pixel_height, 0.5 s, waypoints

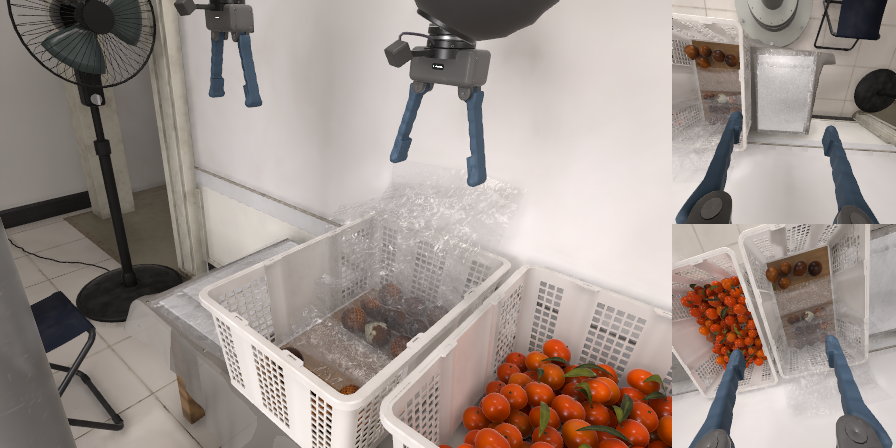R 153 187 616, 0 100 0, -68 0 73, 124. L -199 136 879, 0 100 0, -68 0 73, 124. Camera 624, 1 42 91, 100 -3 0

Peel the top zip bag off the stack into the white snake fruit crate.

R450165444 L235109461501500499491
